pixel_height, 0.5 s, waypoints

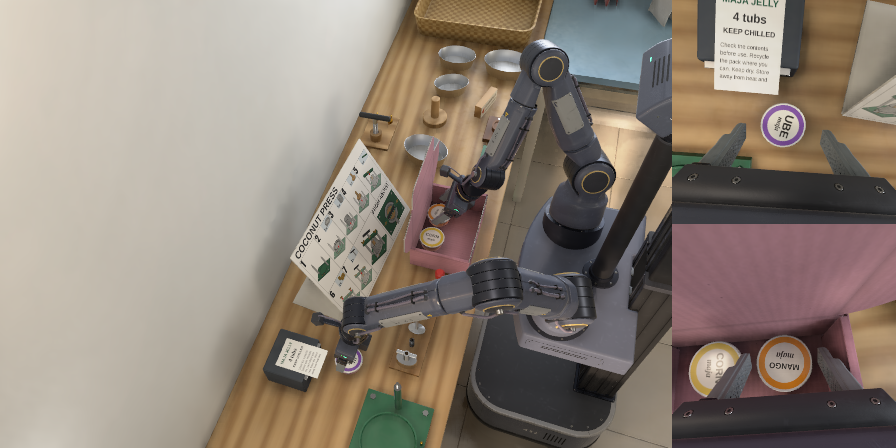R 164 1412 1034, -50 85 18, 35 0 94, 80. L -113 1374 589, -19 98 7, 34 0 94, 90. Base. Camera 1464, -8 81 58, 99 10 0

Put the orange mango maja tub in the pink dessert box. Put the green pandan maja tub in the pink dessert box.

R446174159499500497500 L346349091500500500500
